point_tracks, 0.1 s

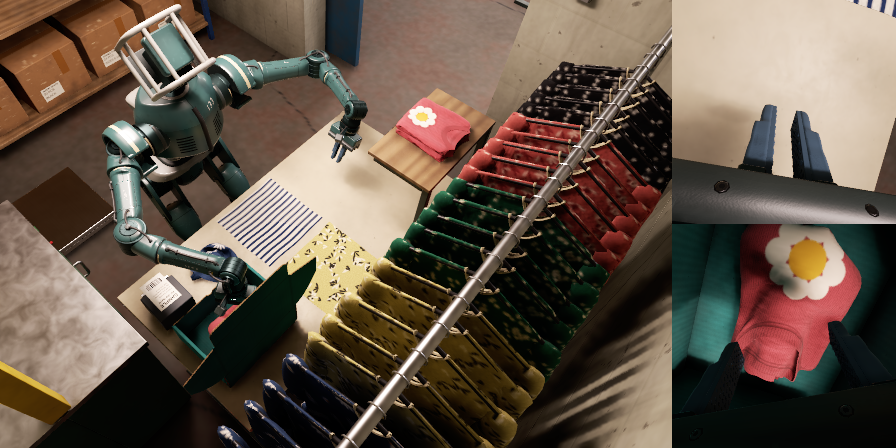R -292 261 1475, -9 65 75, -99 -15 2, 75. L 2 -242 1791, -31 67 68, -75 -61 26, 15. Base. Camera 1501, 3 -54 -84
0: (234.6, 288.3, 1.384)
1: (253.0, 312.9, 1.474)
2: (221.7, 308.2, 1.475)
10: (346.4, 129.8, 1.710)
11: (332.0, 153.4, 1.796)
12: (339.2, 158.9, 1.787)
base: (0.000, 0.000, 0.000)

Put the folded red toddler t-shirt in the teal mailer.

0: (230.8, 291.7, 1.376)
1: (250.3, 313.0, 1.473)
2: (218.0, 312.7, 1.465)
10: (346.4, 129.9, 1.710)
11: (332.0, 153.5, 1.796)
12: (339.2, 159.0, 1.787)
